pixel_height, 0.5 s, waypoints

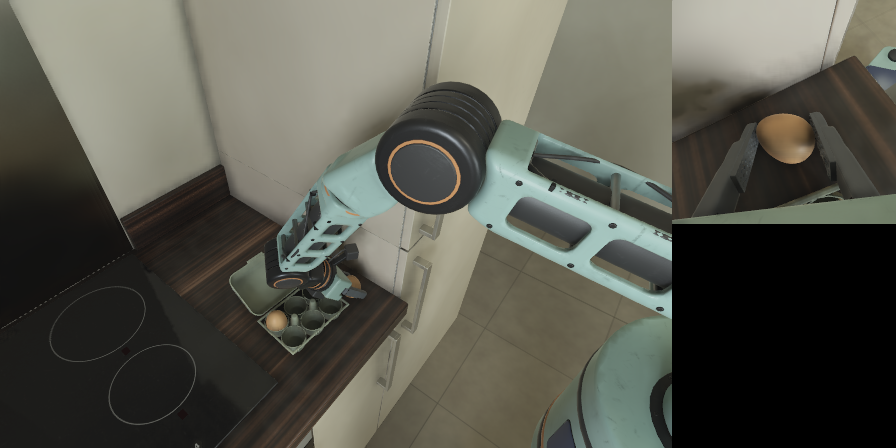R 39 691 551, 56 74 37, 56 0 -83, 50. Camera 705, 0 68 74, 100 0 0

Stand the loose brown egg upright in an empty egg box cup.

R357280039500500500498
